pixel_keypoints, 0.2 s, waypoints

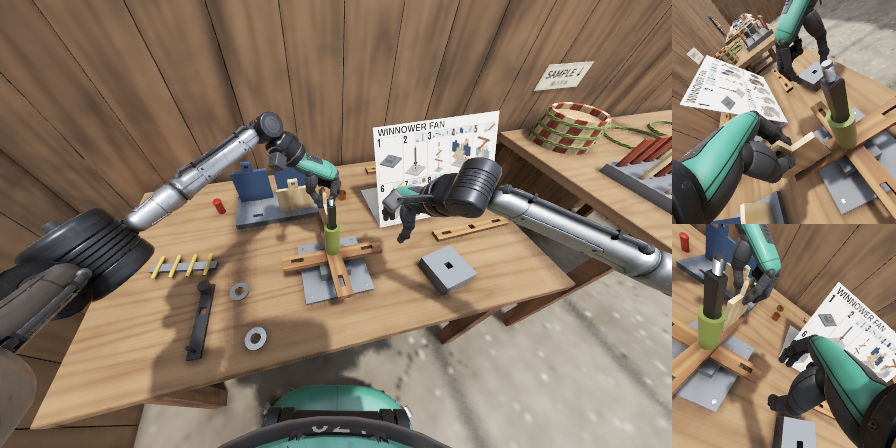R 135 5 512, -6 66 75, -22 -74 64, 52, tips 15 13 124, 23 80 126, 7 80 126, -10 41 65, -22 39 59. L -27 -55 582, 5 74 67, -98 16 -10, 3, tips 16 -34 124, 24 -53 126, 6 -52 125, -11 -43 56, -22 -42 51. Base. Head 1 42. Camera 560, 0 -66 -75

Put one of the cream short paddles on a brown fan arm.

R574440501t500500500i500500500m500499500r500500500l500500500 L485404486485468494491467493t506455474i493525487m498522486r500500500l501500500 B500500500
